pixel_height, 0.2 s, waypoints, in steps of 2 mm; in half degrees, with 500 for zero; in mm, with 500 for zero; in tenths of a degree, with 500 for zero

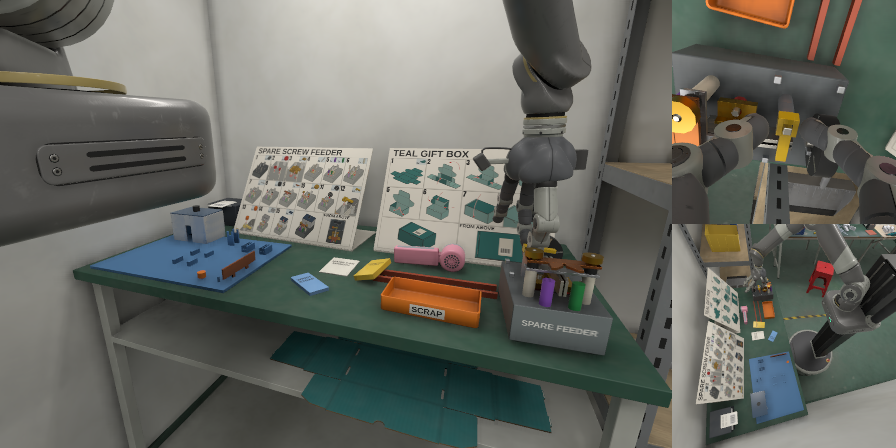R 336 195 570, 4 100 1, 22 -2 97, 25, tips 0 -25 176, 30 119 162, 0 24 178, -30 121 160. Base. Camera 1130, 0 27 96, 100 1 0

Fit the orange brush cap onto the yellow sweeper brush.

R531231474500500500501t500500500i500505496m500500500r500503497 B500500500
